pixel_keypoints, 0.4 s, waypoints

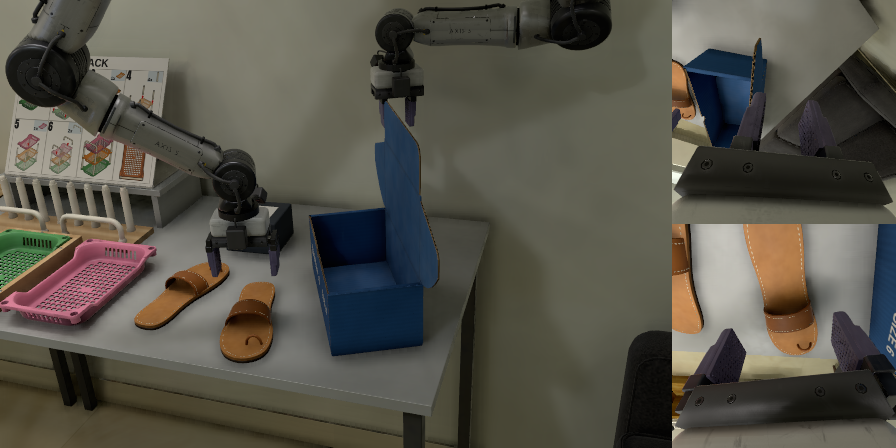R -161 74 1261, 5 90 43, 100 -2 -7, 94. L 122 -207 1407, 5 90 43, 99 -10 10, 38. Base. Camera 712, -5 -90 -43

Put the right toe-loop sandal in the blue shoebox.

R402469500378562500441560499 L543257506558346506530350506 B500500500
